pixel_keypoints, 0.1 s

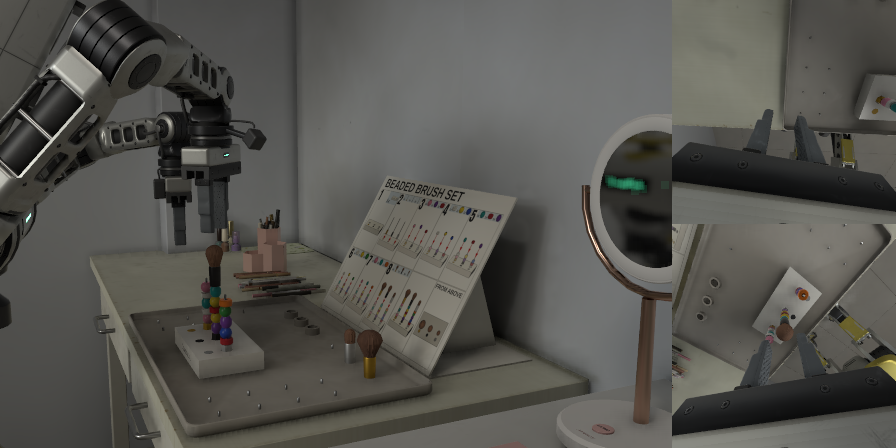R -191 -2 1121, 1 99 16, -30 16 -94, 34. L -300 25 1376, 1 99 16, 24 15 -96, 30. Base. Camera 1147, 0 -99 -16

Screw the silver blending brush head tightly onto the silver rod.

R383347494386460495384466493 L342426500 B500500500
